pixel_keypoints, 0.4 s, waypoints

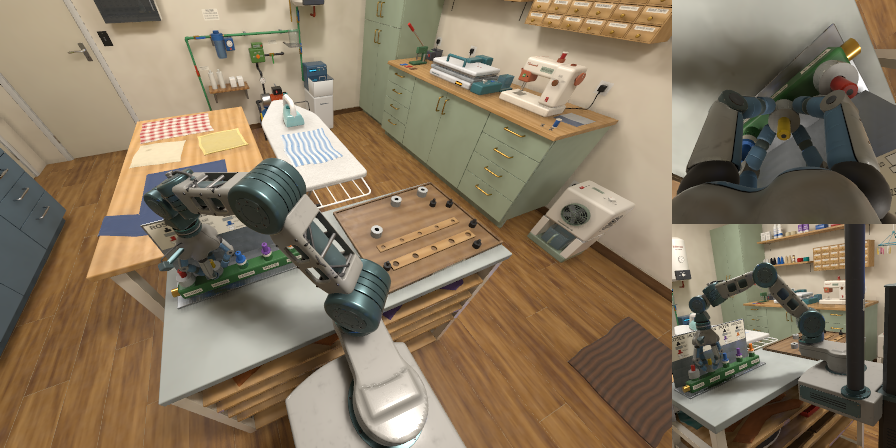R -362 126 728, 0 70 72, -46 -64 62, 39, tips 0 -28 157, 29 0 158, 0 29 157, -29 0 158. Base. Head -23 46. Camera 704, 0 -70 -72

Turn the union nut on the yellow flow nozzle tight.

R359504455377561453375534467t500493500i508500500m500507500r492500500 B500500500
